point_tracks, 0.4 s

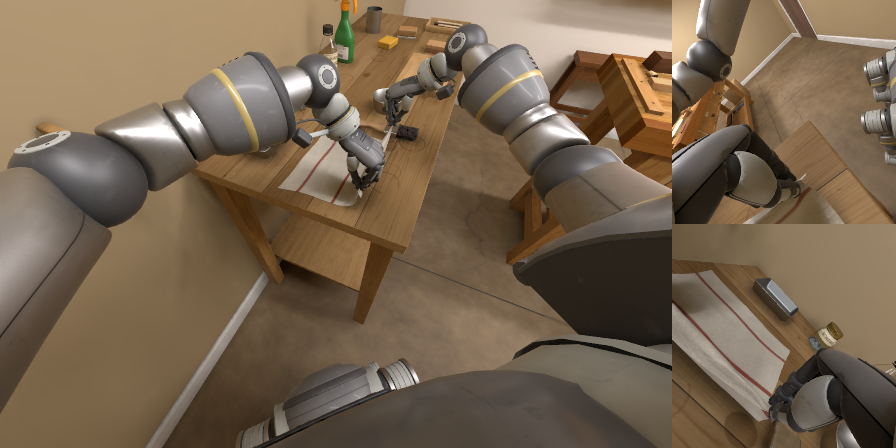R 146 -265 618, -3 52 85, -93 -33 17, 0, tips 13 34 105, 18 43 106, 4 41 105, -11 39 103, -23 40 92. L 53 -79 490, -2 56 83, -93 -31 19, 0, tips 13 -33 105, 14 -42 105, 4 -38 105, -11 -39 103, -23 -40 92. Camera 1296, 0 -57 -82
0: (404.6, 70.6, 0.516)
1: (395.6, 121.2, 0.616)
2: (388.1, 119.1, 0.620)
3: (0.013, 0.034, 0.105)
4: (0.018, 0.043, 0.106)
5: (0.004, 0.041, 0.105)
6: (-0.011, 0.039, 0.103)
7: (-0.023, 0.040, 0.092)
10: (368.5, 133.2, 0.390)
11: (356.1, 183.0, 0.492)
12: (365.5, 185.8, 0.488)
13: (0.013, -0.033, 0.105)
14: (0.014, -0.042, 0.105)
15: (0.004, -0.038, 0.105)
16: (-0.011, -0.039, 0.103)
17: (-0.023, -0.040, 0.092)

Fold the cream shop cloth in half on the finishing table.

0: (400.7, 66.5, 0.512)
1: (391.8, 117.8, 0.613)
2: (384.3, 115.7, 0.616)
3: (0.015, 0.050, 0.098)
4: (0.017, 0.034, 0.102)
5: (0.003, 0.039, 0.104)
10: (361.8, 127.9, 0.387)
11: (350.7, 179.2, 0.488)
12: (360.2, 182.0, 0.484)
13: (0.014, -0.051, 0.098)
14: (0.016, -0.030, 0.100)
15: (0.004, -0.034, 0.103)
16: (-0.010, -0.039, 0.102)
